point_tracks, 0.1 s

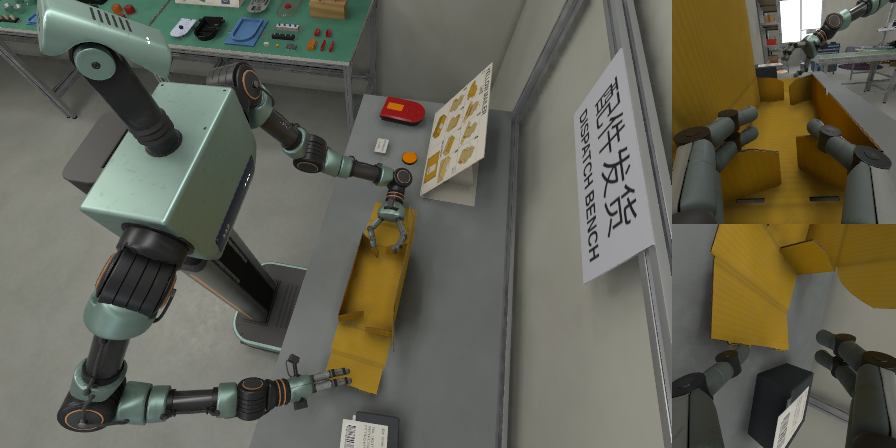R 6 418 910, 86 5 50, 44 -55 -71, 69, tips 0 -45 145, 12 41 147, -12 41 146. L 152 67 1076, -26 91 -32, -94 -16 32, 51, tips 0 33 145, 12 -35 146, -12 -35 146. Base. Camera 1076, -9 -47 -88
0: (295.7, 387.9, 0.850)
1: (329.9, 382.9, 0.942)
2: (344.8, 375.4, 0.878)
3: (0.000, -0.045, 0.145)
4: (0.012, 0.041, 0.147)
5: (-0.012, 0.041, 0.146)
10: (391.1, 210.0, 1.115)
11: (372.2, 242.1, 1.087)
12: (394.1, 246.1, 1.065)
13: (0.000, 0.033, 0.145)
14: (0.012, -0.035, 0.146)
15: (-0.012, -0.035, 0.146)
base: (0.000, 0.000, 0.000)

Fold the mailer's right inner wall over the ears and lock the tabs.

0: (297.8, 381.2, 0.843)
1: (333.2, 375.7, 0.931)
2: (346.7, 369.3, 0.873)
3: (0.000, -0.037, 0.145)
10: (390.5, 210.9, 1.124)
11: (371.3, 242.6, 1.097)
12: (393.9, 246.9, 1.075)
13: (0.000, 0.036, 0.146)
14: (0.012, -0.034, 0.146)
15: (-0.012, -0.035, 0.147)
